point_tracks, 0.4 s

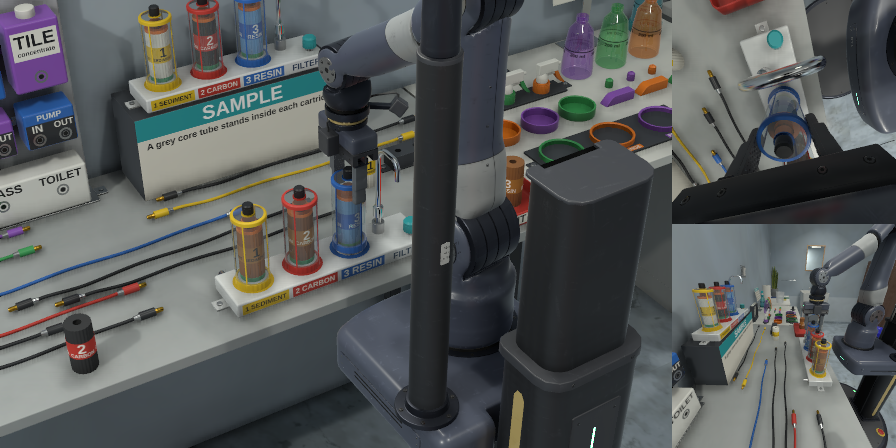R 20 -61 1817, 2 82 58, 49 49 -72, 56. Base. Camera 1949, -2 -82 -58
0: (346.4, 121.0, 1.747)
1: (335.9, 174.3, 1.844)
2: (359.6, 196.5, 1.789)
base: (0.000, 0.000, 0.000)

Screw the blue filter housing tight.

0: (346.0, 121.2, 1.747)
1: (345.7, 174.0, 1.844)
2: (348.4, 196.7, 1.790)
